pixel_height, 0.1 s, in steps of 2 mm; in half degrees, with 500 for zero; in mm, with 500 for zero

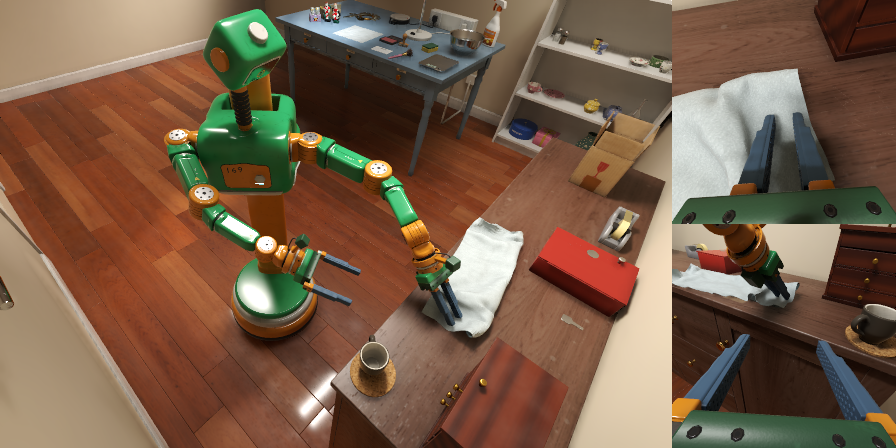R 70 707 465, 93 25 -27, -28 0 -96, 80. L 321 737 403, 47 69 -55, -75 0 -66, 20. Camera 1554, 3 72 69, 100 -5 0

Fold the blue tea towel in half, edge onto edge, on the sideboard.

R350285423 L451317408500500500500
